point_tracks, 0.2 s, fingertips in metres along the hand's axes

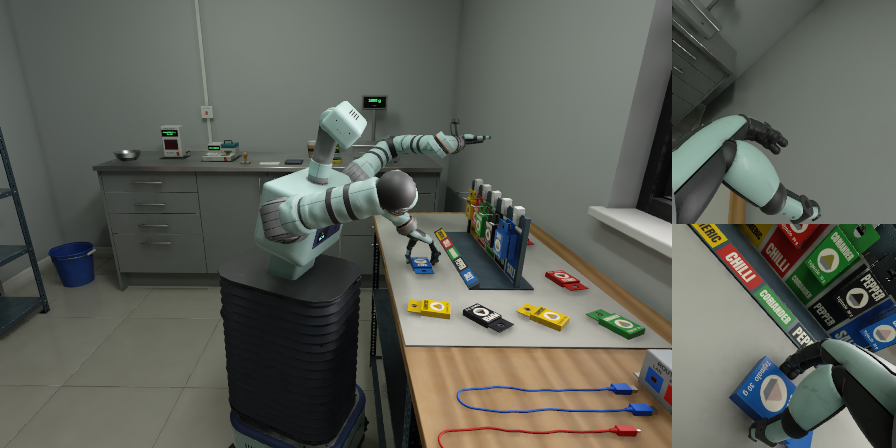R 264 114 1234, -1 95 33, 100 1 0, 62, tips 13 2 104, 18 75 105, 3 77 105. L 537 -311 1440, 100 -8 -5, -3 15 -99, 66, tips 13 0 104, 18 -78 105, 4 -78 105. Base. Camera 538, 0 -94 -33
0: (422.9, 223.1, 1.194)
1: (406.7, 259.4, 1.233)
2: (432.9, 259.7, 1.234)
3 thumb: (0.013, 0.002, 0.104)
4 index: (0.018, 0.075, 0.105)
5 middle: (0.003, 0.077, 0.105)
10: (449.5, 140.4, 1.445)
11: (486.9, 136.5, 1.397)
12: (479.0, 138.0, 1.482)
13 thumb: (0.013, 0.000, 0.104)
14 index: (0.018, -0.078, 0.105)
15 middle: (0.004, -0.078, 0.105)
base: (0.000, 0.000, 0.000)

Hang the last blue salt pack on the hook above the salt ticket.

0: (422.5, 224.7, 1.197)
1: (408.0, 261.1, 1.236)
2: (431.2, 261.1, 1.236)
3 thumb: (0.013, 0.008, 0.104)
4 index: (0.018, 0.069, 0.105)
5 middle: (0.003, 0.072, 0.105)
10: (449.4, 140.4, 1.445)
11: (486.8, 136.5, 1.397)
12: (478.9, 138.0, 1.482)
14 index: (0.018, -0.077, 0.105)
